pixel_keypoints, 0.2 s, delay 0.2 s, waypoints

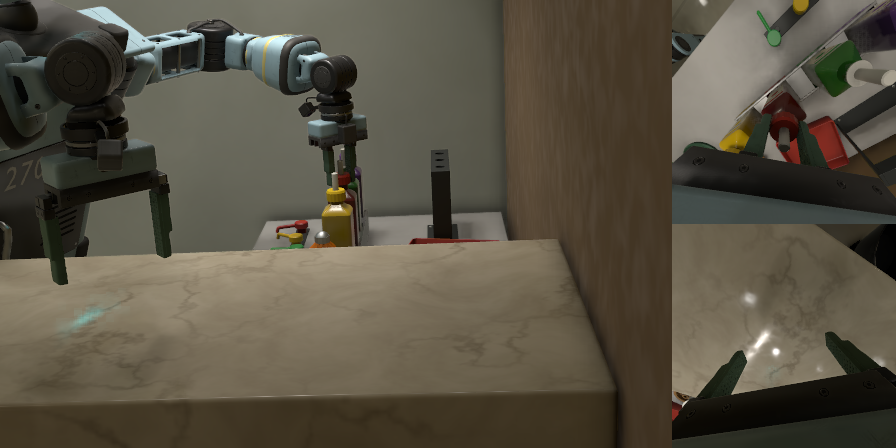R -243 38 1130, 7 95 30, -82 22 -53, 110. L 10 -93 2083, 7 96 29, 84 -21 50, 36. Base. Camera 705, -7 -95 -29

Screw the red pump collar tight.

R262389500330528501220572500 L500342500514426498492433501 B500500500
